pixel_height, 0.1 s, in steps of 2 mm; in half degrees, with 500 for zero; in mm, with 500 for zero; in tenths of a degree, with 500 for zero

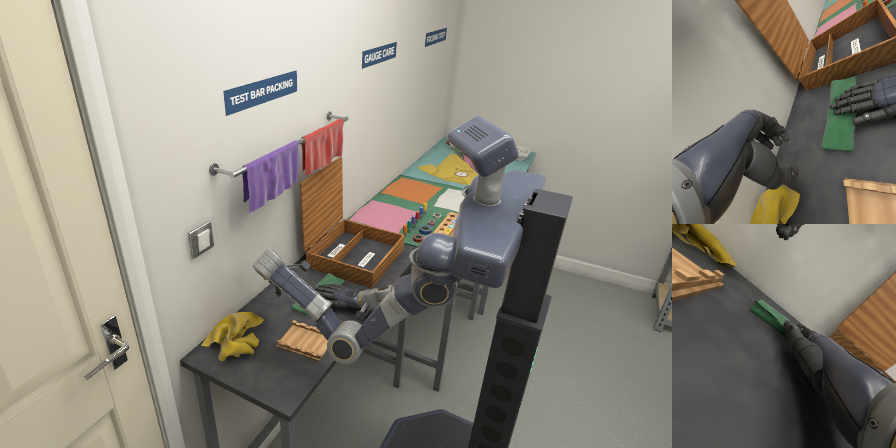R 5 1072 1301, -36 90 23, -76 -43 48, 30, tips 55 104 74, 26 144 96, 4 154 101, -18 145 97, -40 123 85. L -174 900 1223, -1 98 18, 8 18 -98, 40, tips 15 -20 124, 21 -74 125, 4 -74 125, -13 -75 121, -28 -77 110. Base. Camera 1831, 1 48 88, 100 -1 0

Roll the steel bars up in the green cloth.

R331313376497500496485t500500500i501496504m501495506r501496505l500500500 L278286465500500500501t500500500i500500500m500499500r500499500l500500500 B500500500
